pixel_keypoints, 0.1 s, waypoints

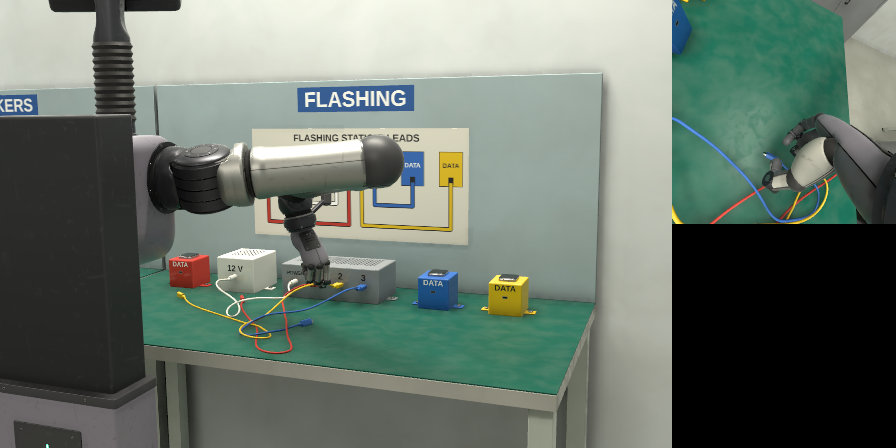R -44 115 1635, -9 78 62, 50 57 -65, 14, tips 14 21 90, 14 57 92, 5 37 63, -8 33 55. Base. Camera 452, -2 -99 -15

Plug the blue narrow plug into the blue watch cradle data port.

R460521497459587493466599494t499499500i501497499m500500499r500500500 B500500500
